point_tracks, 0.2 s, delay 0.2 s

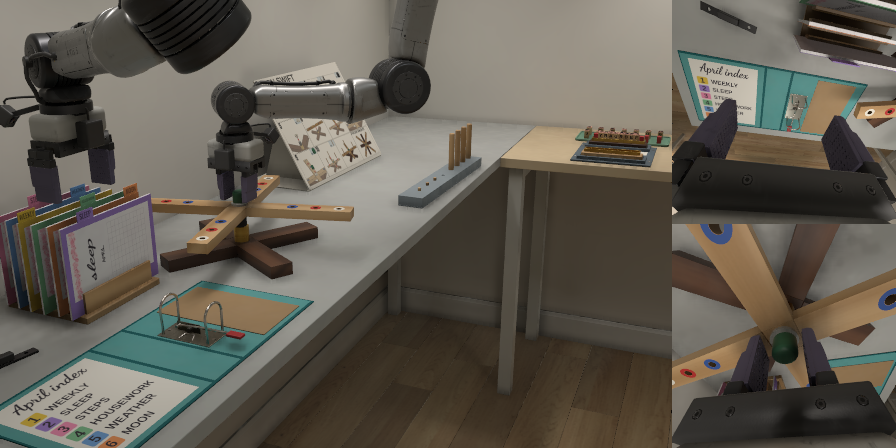R -186 -59 1448, 2 95 32, 90 13 -43, 39. L -366 -56 1071, 2 95 32, 44 -29 85, 94. Base. Camera 518, -2 -95 -32
0: (233.5, 129.9, 1.410)
1: (224.4, 190.4, 1.460)
2: (250.3, 193.8, 1.435)
10: (64.4, 97.9, 1.033)
11: (103.8, 173.4, 1.120)
12: (44.9, 193.6, 1.023)
base: (0.000, 0.000, 0.000)

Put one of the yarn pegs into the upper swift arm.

0: (233.3, 125.8, 1.407)
1: (224.3, 186.5, 1.458)
2: (250.4, 189.8, 1.433)
10: (64.7, 98.2, 1.033)
11: (104.0, 173.7, 1.120)
12: (45.1, 193.8, 1.023)
